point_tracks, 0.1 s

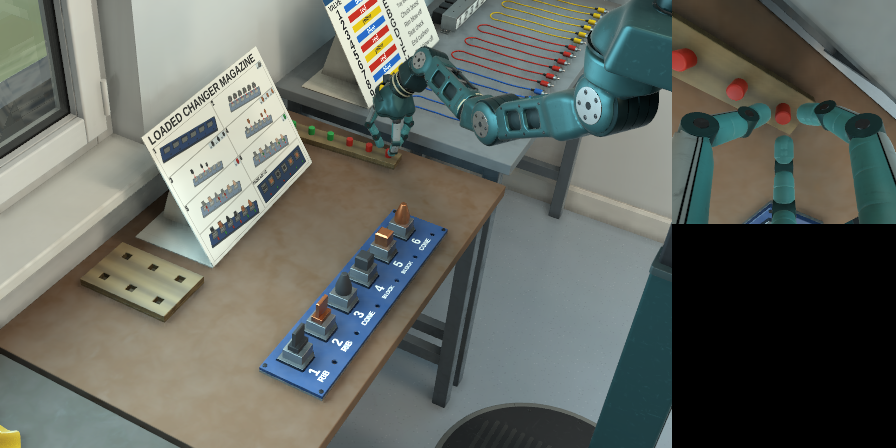R 126 -184 2161, -5 77 63, 92 28 -27, 28, tips 0 -23 152, 19 11 152, -19 11 152. Base. Camera 1264, 5 -77 -63
0: (393.6, 99.4, 2.085)
1: (379.3, 141.0, 2.167)
2: (398.8, 146.3, 2.154)
3: (0.000, -0.023, 0.152)
4: (0.019, 0.011, 0.152)
5: (-0.019, 0.011, 0.152)
base: (0.000, 0.000, 0.000)

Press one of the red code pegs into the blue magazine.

0: (392.5, 104.3, 2.093)
1: (378.3, 145.6, 2.175)
2: (397.6, 150.8, 2.163)
3: (0.000, -0.023, 0.153)
